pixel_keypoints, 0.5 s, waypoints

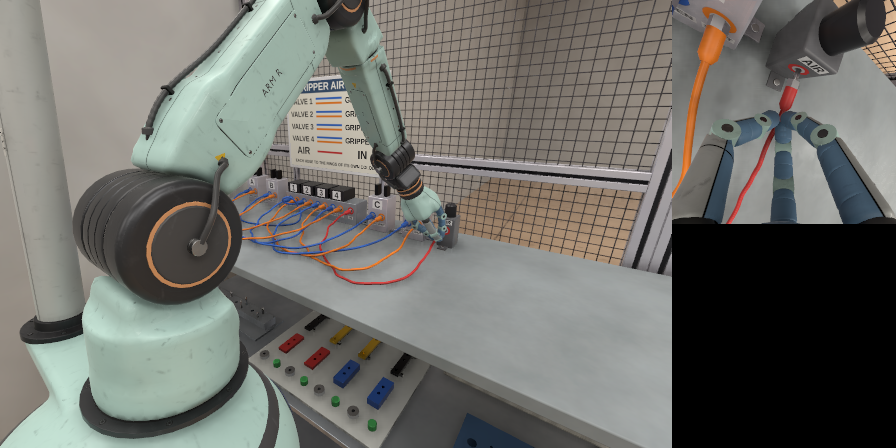R 261 29 809, 55 69 47, 68 -4 -73, 0, tips 0 -14 147, 6 1 149, -4 1 148. Base. Camera 366, -2 -94 -34

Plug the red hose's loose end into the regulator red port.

R575463479589515491604515471t500518491i474487481m523487482 B500500500
